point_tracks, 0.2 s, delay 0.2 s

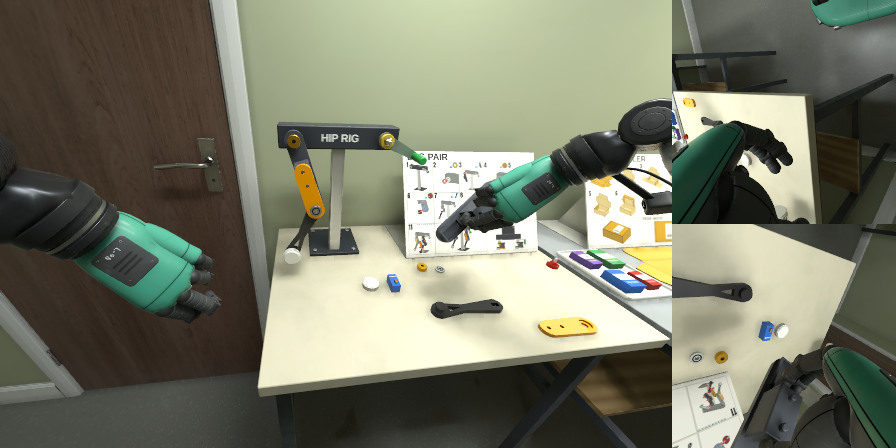R 282 -29 472, -12 2 99, -74 67 -11, 45, tips 15 16 124, 23 76 125, 6 76 125, -10 43 56, -22 42 51. L -209 86 337, -13 27 95, -79 -61 6, 52, tips 15 -13 125, 24 -80 126, 6 -81 125, -10 -40 66, -21 -39 59. Base. Camera 407, 4 -88 -48
0: (540.3, 200.9, 0.353)
1: (492.1, 196.9, 0.476)
2: (469.4, 219.1, 0.468)
3: (0.015, 0.016, 0.124)
4: (0.023, 0.076, 0.125)
5: (0.006, 0.076, 0.125)
6: (-0.010, 0.043, 0.056)
7: (-0.022, 0.042, 0.051)
10: (123.6, 281.0, 0.223)
11: (164.0, 268.7, 0.339)
12: (203.5, 301.3, 0.335)
13: (0.015, -0.013, 0.125)
14: (0.024, -0.080, 0.126)
15: (0.006, -0.081, 0.125)
16: (-0.010, -0.040, 0.066)
17: (-0.021, -0.039, 0.059)
base: (0.000, 0.000, 0.000)

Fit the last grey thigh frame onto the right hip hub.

0: (498.1, 206.0, 0.337)
1: (452.8, 181.5, 0.447)
2: (442.1, 207.7, 0.457)
3: (0.019, 0.060, 0.109)
4: (0.021, 0.053, 0.119)
5: (0.005, 0.053, 0.117)
6: (-0.010, 0.042, 0.056)
7: (-0.021, 0.041, 0.051)
10: (123.1, 281.3, 0.222)
11: (163.9, 268.8, 0.339)
12: (203.4, 301.5, 0.335)
14: (0.024, -0.081, 0.126)
